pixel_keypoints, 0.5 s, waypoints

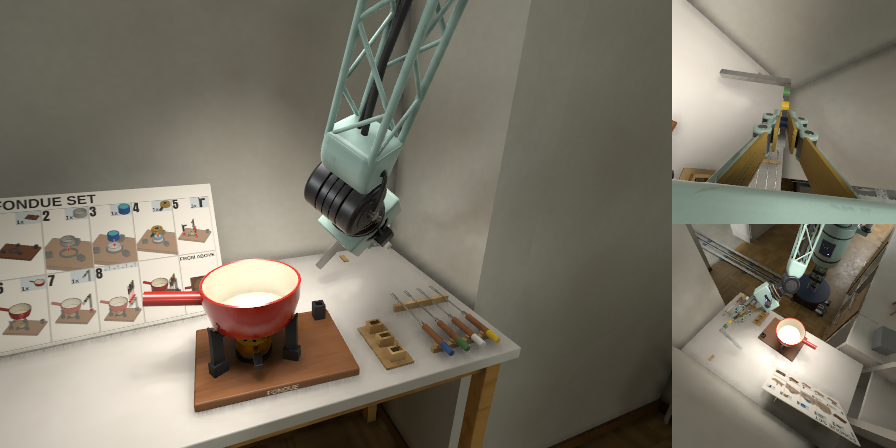R 89 23 820, 23 19 96, 68 -73 -2, 13. Camera 1200, 3 -94 -34

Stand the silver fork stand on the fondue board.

R462528212497513247499497239
